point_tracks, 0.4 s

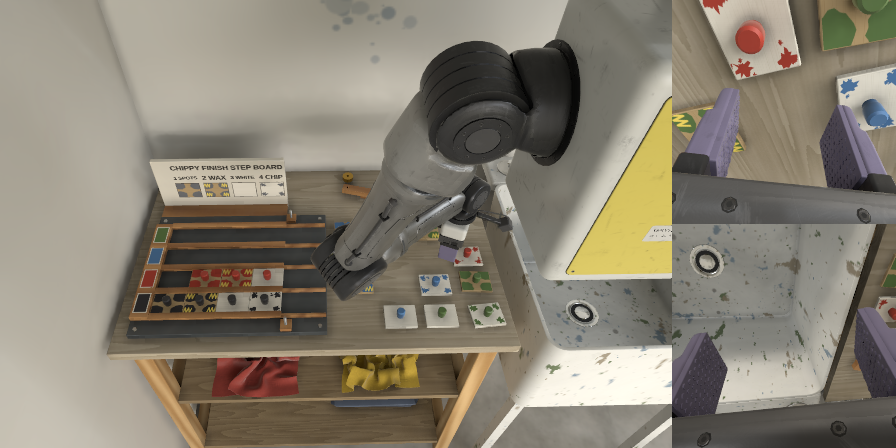R 561 9 963, -14 68 72, -95 10 -28, 94. L 265 47 1124, 0 67 74, -40 68 -62, 60. Base. Camera 1743, 0 -67 -74
0: (656.1, 182.4, 0.877)
1: (641.4, 224.4, 0.979)
2: (595.8, 230.5, 0.947)
10: (460.0, 207.2, 1.035)
11: (445.5, 255.9, 1.099)
12: (454.2, 231.4, 1.149)
base: (0.000, 0.000, 0.000)

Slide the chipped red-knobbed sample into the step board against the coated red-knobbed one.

10: (483.7, 204.5, 1.042)
11: (468.0, 253.1, 1.106)
12: (475.7, 228.8, 1.156)
